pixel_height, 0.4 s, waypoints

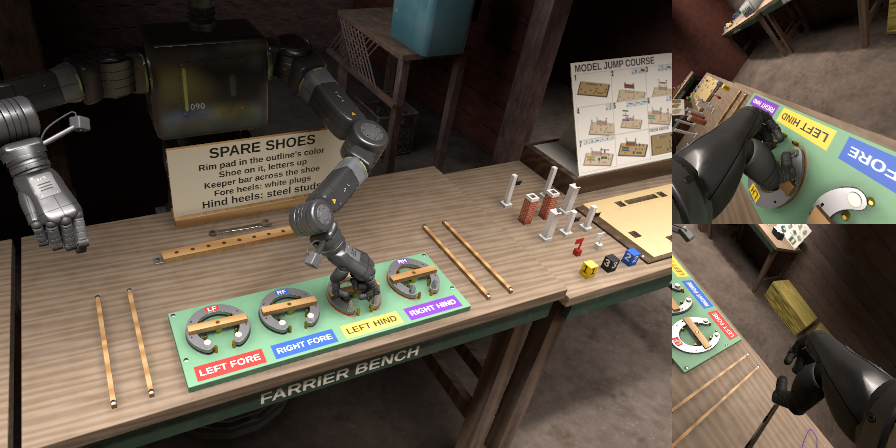R -400 620 743, 1 100 0, 70 0 -72, 10, tips 17 29 106, 17 65 108, 7 43 74, -10 40 66, -22 39 59. L 102 860 907, 0 100 0, -99 0 11, 9, tips 17 -30 107, 18 -65 108, 6 -43 74, -10 -40 66, -22 -39 59. Base. Camera 920, 4 59 81, 100 -7 0

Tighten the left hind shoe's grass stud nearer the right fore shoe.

Rt500500500i500500500m500500500r500500500l500500500 L351299056500480500501t500500500i500500500m500499500r500500500 B500500500
